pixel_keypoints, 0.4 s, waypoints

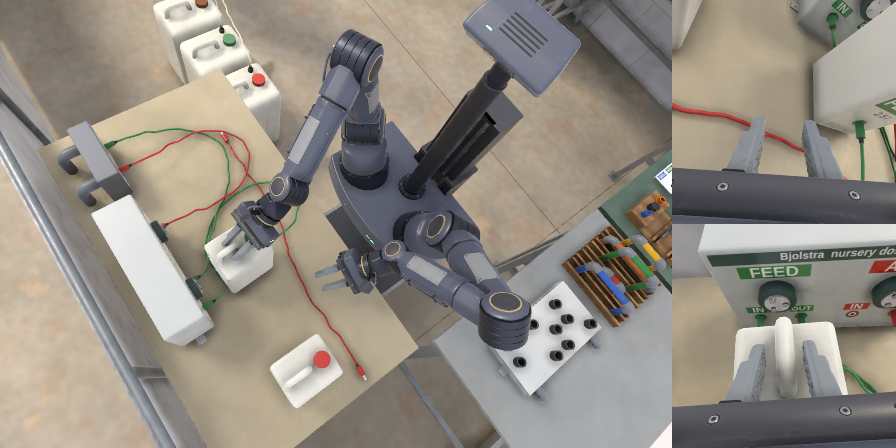R -255 61 1030, -67 62 40, -61 -77 17, 34. L -35 156 1153, -87 32 38, -44 -84 -32, 34. Base. Camera 1238, 15 -33 -93

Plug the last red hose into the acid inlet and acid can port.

R441462455411519458402490462 L535553468492571468503593467 B500500500
